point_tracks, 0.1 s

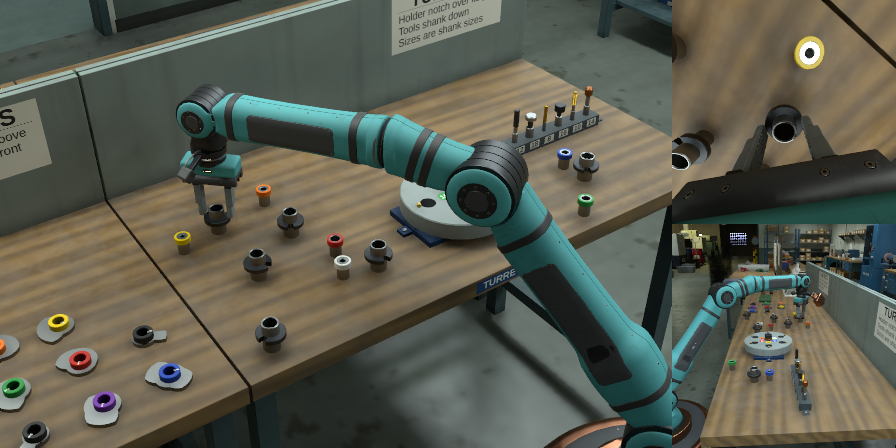R -241 -30 1847, 3 81 59, -98 -10 18, 48. Base. Camera 1102, -3 -81 -59
0: (209.2, 157.7, 1.777)
1: (231.9, 209.9, 1.841)
2: (199.6, 206.7, 1.853)
base: (0.000, 0.000, 0.000)

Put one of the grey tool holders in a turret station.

0: (209.2, 157.9, 1.776)
1: (222.6, 208.9, 1.844)
2: (209.3, 207.6, 1.849)
